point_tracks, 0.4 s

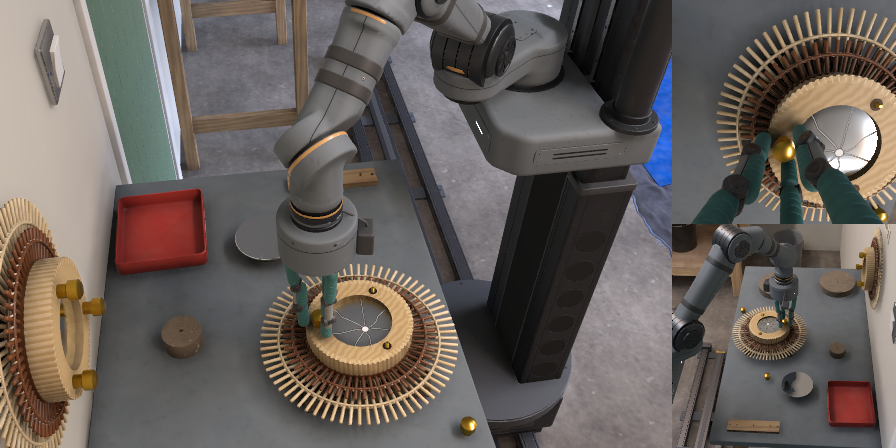R -24 131 999, 0 72 69, 53 -58 61, 28. Camera 886, 0 -72 -69
0: (316.7, 257.6, 0.916)
1: (308.6, 327.8, 0.985)
2: (327.2, 305.1, 1.014)

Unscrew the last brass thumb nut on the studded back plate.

0: (316.9, 257.4, 0.917)
1: (301.0, 316.8, 0.999)
2: (335.0, 315.8, 1.000)
